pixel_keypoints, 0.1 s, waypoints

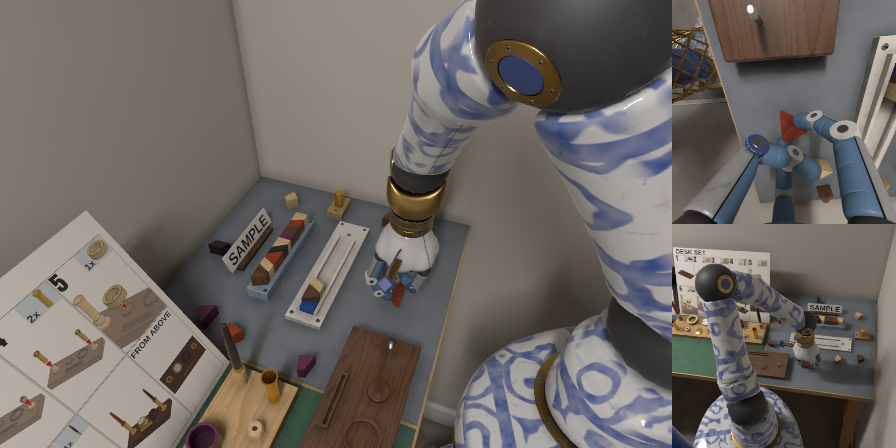R 106 110 708, 1 74 68, -56 -56 61, 30, tips 0 28 102, 18 10 146, -18 10 146. Base. Camera 606, -2 -74 -67

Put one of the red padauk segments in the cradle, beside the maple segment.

R549473470556563489534556457i495500498m504499499 B500500500
